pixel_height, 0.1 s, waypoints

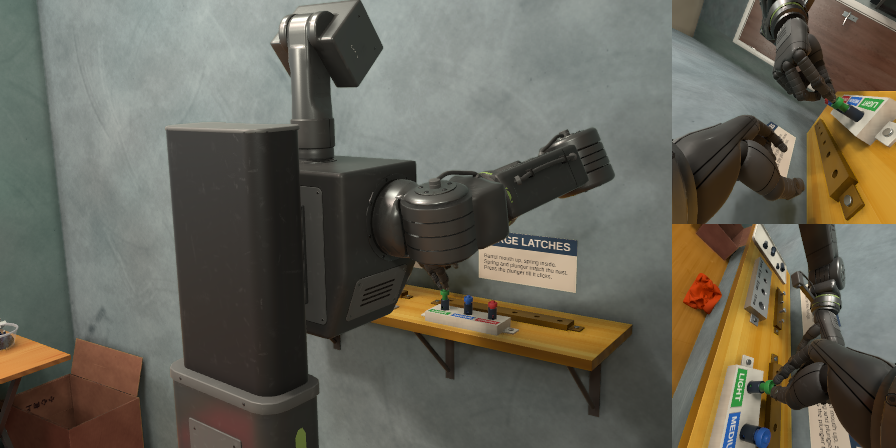R 205 428 1453, 39 91 13, -29 -2 96, 0, tips 14 33 104, 18 47 106, 4 39 91, -8 34 55, -18 33 50. L 227 428 1563, 64 75 -15, -59 60 54, 25, tips 13 -13 104, 13 -65 106, 5 -36 63, -8 -33 55, -18 -33 50. Camera 504, -1 20 98, 100 3 0

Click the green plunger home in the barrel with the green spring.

R443283076501504513500i500499500m500501503r500500500l500500499 L445268076t500500500i500500500m500500500r500500500l501500499
